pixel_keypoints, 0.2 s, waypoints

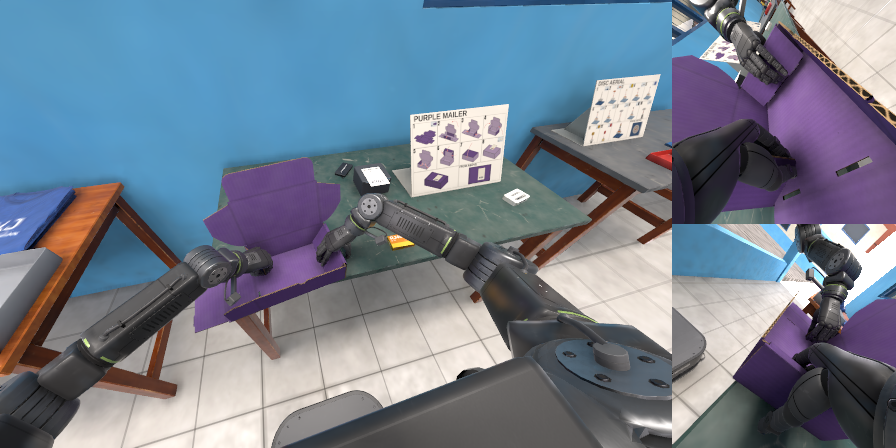R 1 103 670, -5 69 73, -94 20 -26, 68, tips 13 3 106, 17 83 106, 3 86 106, -10 82 102, -23 82 89. L -212 139 653, -16 50 85, -78 47 -42, 0, tips 14 -34 104, 17 -44 104, 3 -42 105, -10 -41 101, -23 -43 91. Base. Camera 1374, 0 -67 -74

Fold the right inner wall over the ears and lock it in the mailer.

R503510500515543502484555497t500487497i500506498m500504500r500505500l499506497 L421546500424572500430566500t501471484i499520489m502512492r500503498l500501500 B500500500
